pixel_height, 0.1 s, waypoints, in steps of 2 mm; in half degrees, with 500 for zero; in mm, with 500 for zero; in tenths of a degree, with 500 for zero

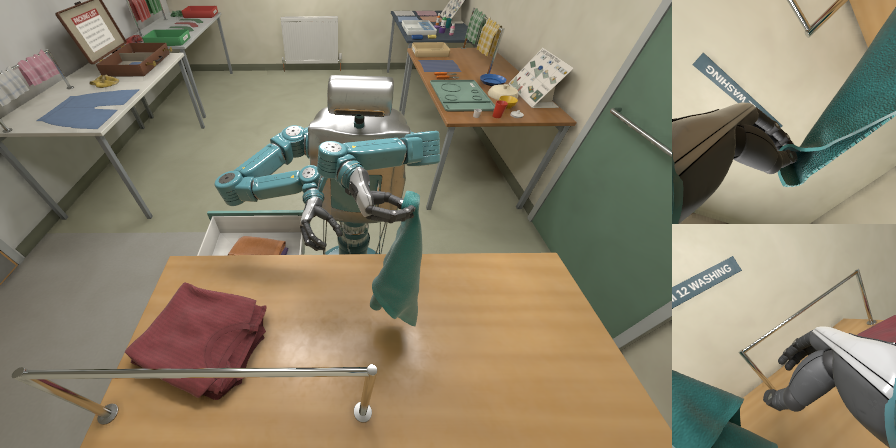R -20 635 559, 67 30 -68, -71 0 -70, 45, tips 15 17 124, 21 77 125, 4 77 125. L 148 441 467, 97 4 -25, 25 -1 97, 0, tips 16 -40 124, 21 -54 125, 4 -53 124. Base. Camera 1793, 0 72 70, 100 1 0

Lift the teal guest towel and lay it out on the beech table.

R334237580500503500501t500500500i501499500m500500500 L410210676498496493500t502482493i500512495m500504498 B500500500
